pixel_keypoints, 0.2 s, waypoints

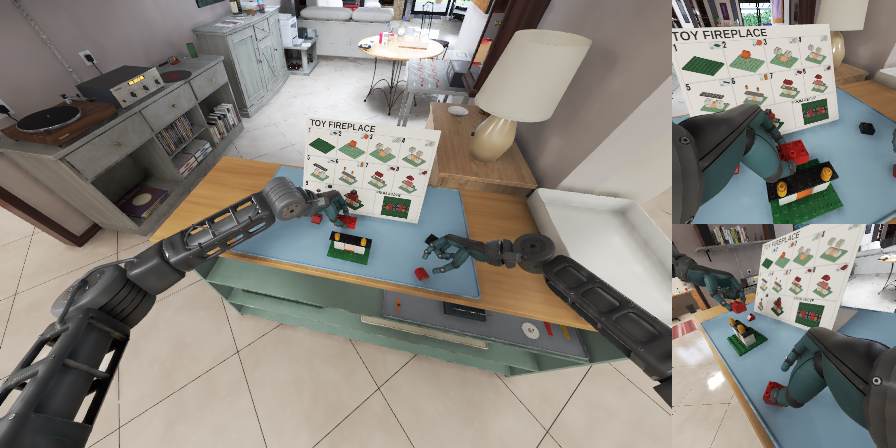R 271 109 633, -65 63 42, -33 -73 59, 19, tips 15 23 125, 15 71 126, 6 44 74, -10 40 66. L 25 -12 653, 50 64 59, -25 76 -61, 13, tips 16 -29 124, 15 -69 125, 6 -44 64, -10 -42 57. Base. Camera 617, 0 -63 -78

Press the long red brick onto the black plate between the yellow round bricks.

R632518500597563504591550496t500500500i500500500m500500499r500500500 L493456521513503526515495513t503470489i505530488m500500500r500499499 B500500500
